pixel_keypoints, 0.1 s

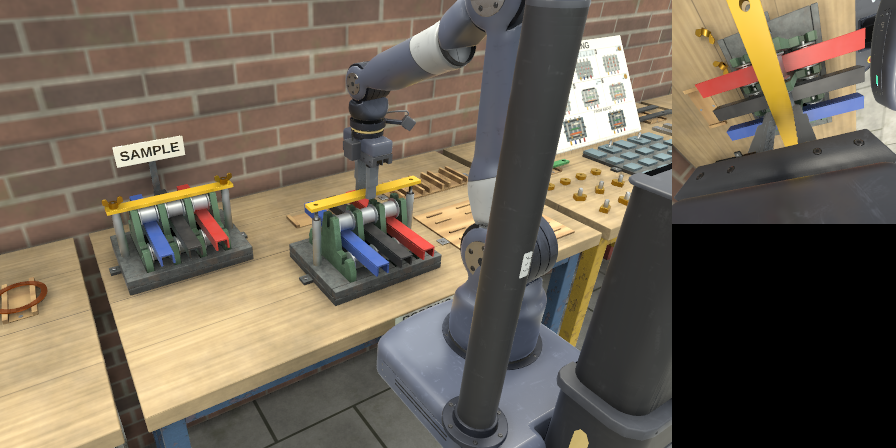R 62 -72 1050, 0 87 50, 50 43 -75, 28. Base. Camera 633, 0 -87 -50

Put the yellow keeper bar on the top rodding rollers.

R530366500526446491531450510 B500500500
